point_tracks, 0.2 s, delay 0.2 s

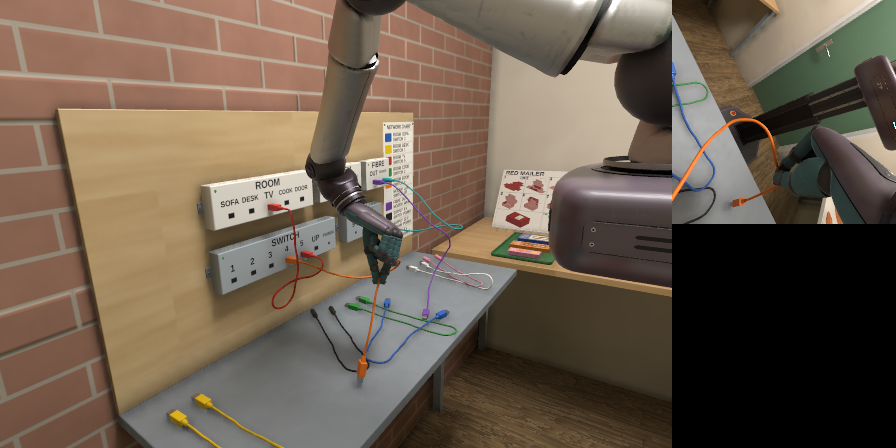R 80 97 716, -6 100 -8, 95 3 -30, 0, tips 15 42 125, 17 52 126, 6 45 63, -10 43 56, -22 41 51. Base. Camera 1278, -4 -97 -24
0: (381.9, 210.8, 0.726)
1: (373.2, 275.2, 0.719)
2: (383.9, 276.0, 0.713)
3: (0.015, 0.042, 0.125)
4: (0.017, 0.052, 0.126)
5: (0.006, 0.045, 0.063)
6: (-0.010, 0.043, 0.056)
7: (-0.022, 0.041, 0.051)
base: (0.000, 0.000, 0.000)

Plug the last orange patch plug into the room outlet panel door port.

0: (368.3, 212.5, 0.706)
1: (354.0, 277.4, 0.705)
2: (363.7, 279.3, 0.694)
3: (0.017, 0.069, 0.114)
4: (0.021, 0.026, 0.114)
7: (-0.021, 0.041, 0.051)
